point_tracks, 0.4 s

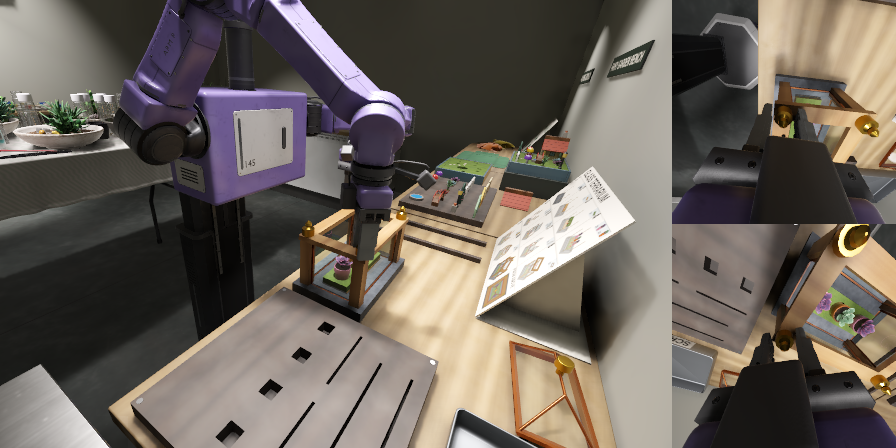R 48 41 535, -7 90 43, -13 -44 89, 34. L 51 -60 746, -7 90 43, 81 30 -50, 34. Base. Camera 392, 7 -90 -43
0: (369.9, 181.5, 0.483)
1: (365.4, 253.9, 0.511)
2: (359.1, 238.7, 0.559)
10: (360.5, 150.5, 0.694)
11: (364.9, 201.7, 0.732)
12: (346.6, 196.2, 0.759)
base: (0.000, 0.000, 0.000)

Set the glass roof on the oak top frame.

0: (372.5, 157.3, 0.466)
1: (369.3, 233.5, 0.495)
2: (359.3, 219.6, 0.541)
10: (365.1, 130.8, 0.682)
11: (369.2, 184.0, 0.721)
12: (350.5, 178.9, 0.747)
